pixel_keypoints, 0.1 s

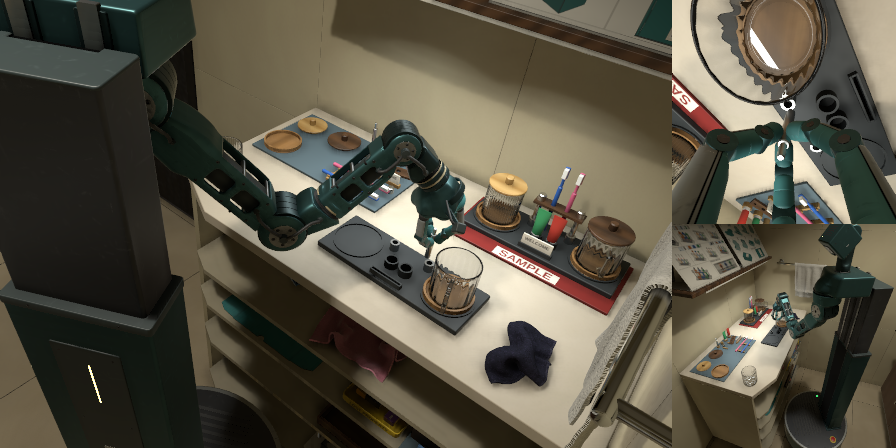R 196 26 1117, 6 67 74, -97 -14 20, 6, tips 0 -10 151, 10 6 151, -10 6 151. Base. Camera 821, 8 -77 -63

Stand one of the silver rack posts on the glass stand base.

R602452506605520502589516503t499515492i475491484m524490484 B500500500
